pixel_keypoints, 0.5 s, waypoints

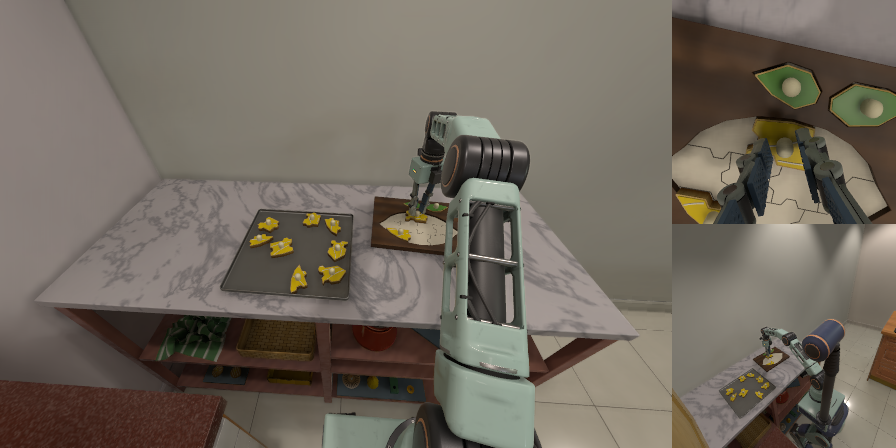R 278 -54 848, 1 74 67, 95 -21 22, 27. Base. Camera 583, 0 -74 -67

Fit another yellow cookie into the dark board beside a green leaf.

R584417445568468448583463452 B500500500
